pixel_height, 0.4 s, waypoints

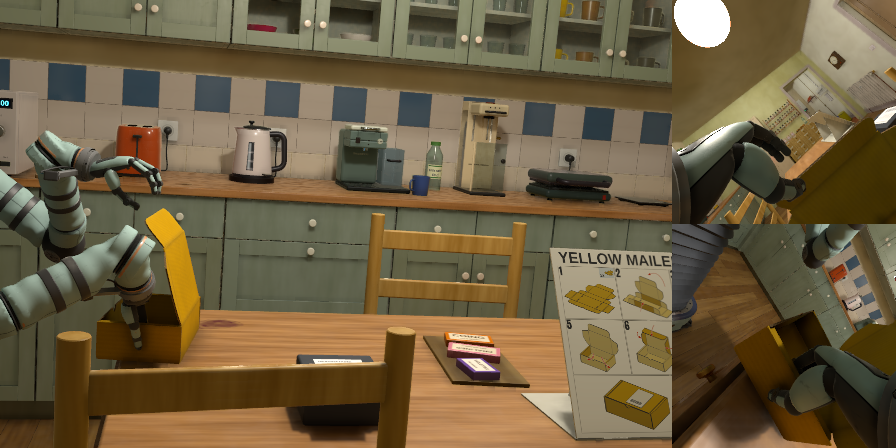R -310 425 1356, 19 98 4, -19 0 98, 3, tips 15 33 104, 18 49 105, 4 48 104. L -347 189 1502, 66 74 -11, -74 67 1, 34, tips 13 -17 104, 18 -63 105, 3 -64 105. Base. Camera 460, 1 14 99, 100 -8 0

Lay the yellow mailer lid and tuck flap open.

R139342033500500500497t503527485i499480490m500492496 L153208250499498500493t500495500i500504501m500505501 B500500500
